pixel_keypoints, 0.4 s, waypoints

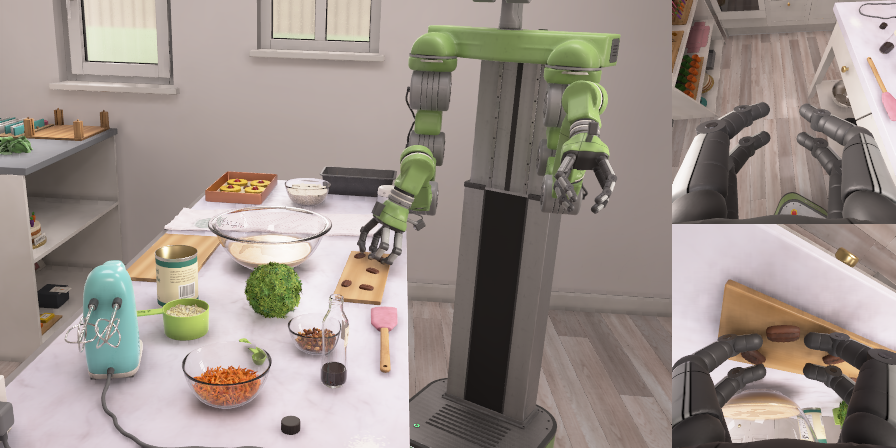R 86 85 1700, -42 90 13, 33 29 -90, 38, tips 18 -27 130, 18 27 130, -18 28 131, -18 -27 131. L 495 -45 1396, -16 88 -45, -98 -9 18, 31, tips 18 24 147, 18 -23 147, -18 -24 147, -18 23 147. Base. Camera 1519, 3 -95 -30

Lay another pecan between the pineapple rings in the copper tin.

R556486500531548495537556506t500507500i500491500m500489500r500512500 L746390500734463499758466500t500500500i500500500m500499500r500500500 B500500500
